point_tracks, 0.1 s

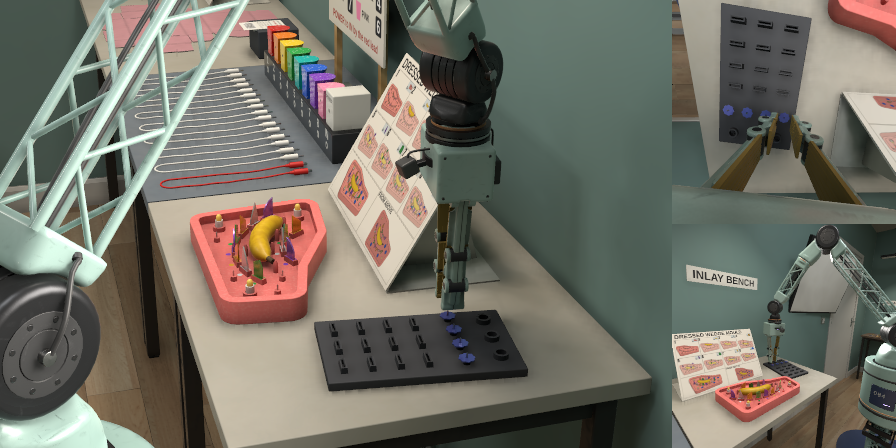R 168 95 1651, 0 90 43, -14 -42 90, 27. Base. Camera 1653, 0 -91 -42
0: (452.8, 213.3, 1.600)
1: (452.7, 294.8, 1.630)
2: (445.5, 279.8, 1.672)
base: (0.000, 0.000, 0.000)

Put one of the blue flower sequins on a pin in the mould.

0: (452.3, 220.0, 1.604)
1: (452.4, 301.1, 1.635)
2: (445.2, 286.1, 1.676)
